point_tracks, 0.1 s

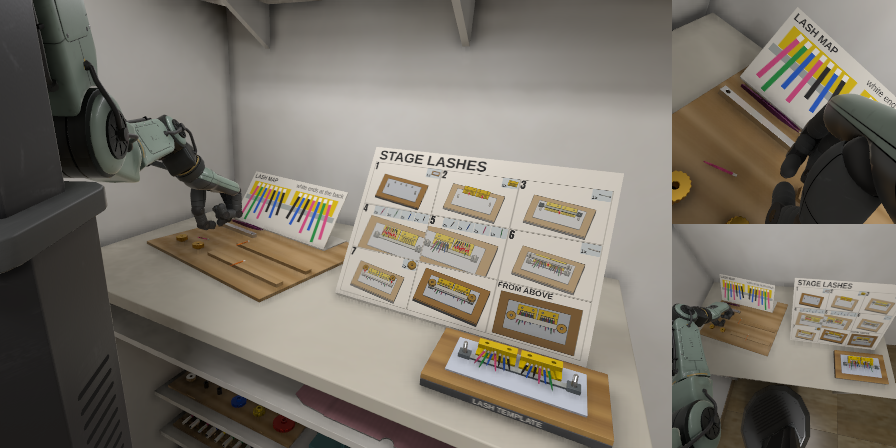R -281 10 999, 0 94 34, 59 -28 76, 0, tips 22 43 129, 24 70 131, 8 52 89, -13 48 80. Base. Camera 384, 3 -95 -32
0: (211.7, 178.1, 0.958)
1: (213.3, 228.6, 0.991)
2: (220.0, 226.2, 1.007)
3: (0.022, 0.043, 0.129)
4: (0.024, 0.070, 0.131)
5: (0.008, 0.052, 0.089)
6: (-0.013, 0.048, 0.080)
base: (0.000, 0.000, 0.000)

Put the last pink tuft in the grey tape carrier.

0: (205.1, 179.8, 0.980)
1: (206.3, 229.1, 1.014)
2: (212.9, 226.6, 1.030)
6: (-0.013, 0.048, 0.079)
